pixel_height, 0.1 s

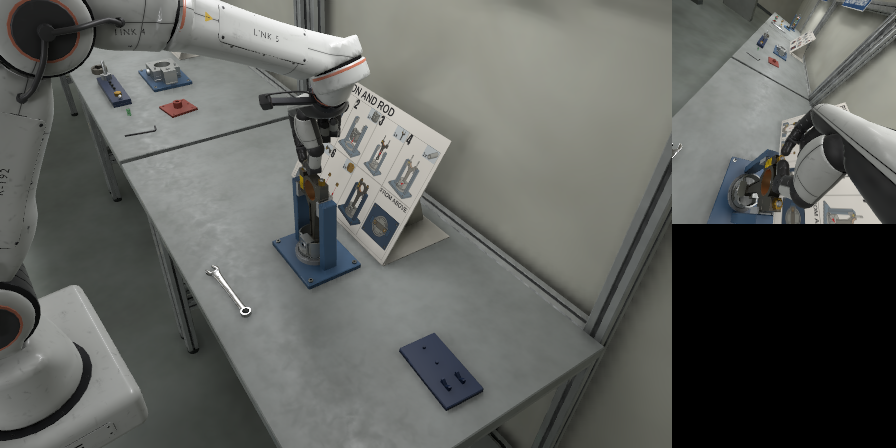R -57 563 904, -1 100 -1, -28 1 96, 1, tips 23 50 155, 26 80 157, 9 64 89, -14 61 80, -31 59 73. Base. Camera 778, 0 62 79, 100 0 0

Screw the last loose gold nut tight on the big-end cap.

R306165215500500500507t501494500i499507500m500499503r500500502l501500501 B500500500
